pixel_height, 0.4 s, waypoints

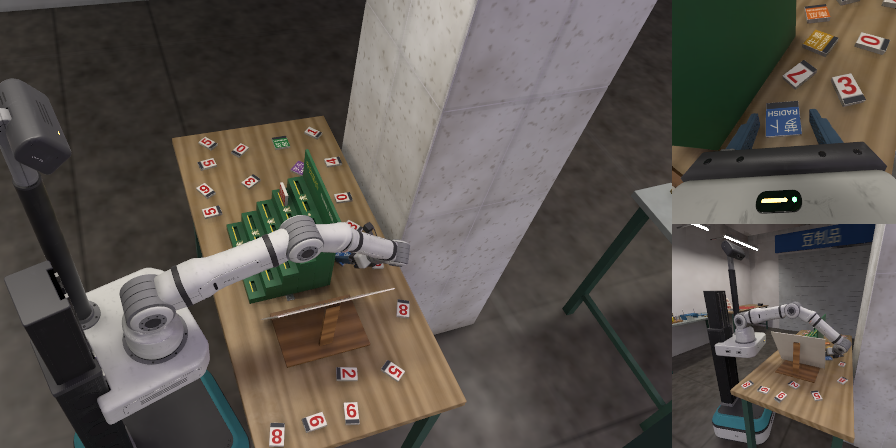R 208 1531 1162, -57 67 47, 64 0 77, 72. Base. Camera 1572, 9 77 64, 99 -11 0

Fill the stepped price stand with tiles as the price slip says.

R344255018501501500500 B500500500
